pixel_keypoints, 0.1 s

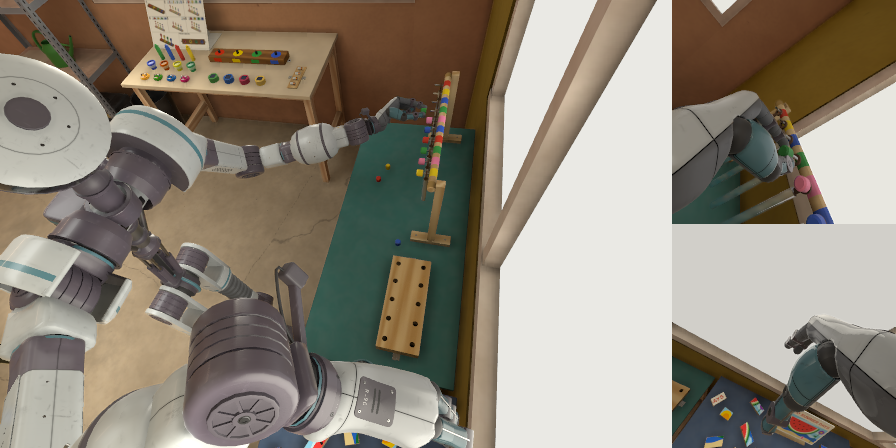R 70 231 449, 13 54 83, 96 15 -24, 119, tips 21 -14 152, 30 130 154, 6 130 155. L 315 -421 1331, 96 14 -23, -24 83 -50, 7, tips 21 -37 153, 24 -74 154, 9 -55 79. Base. Camera 1253, -13 -54 -83

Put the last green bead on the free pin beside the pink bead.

R554753501t500500500 L553326499585331502585327497t501490498i501509497m500500500 B500500500
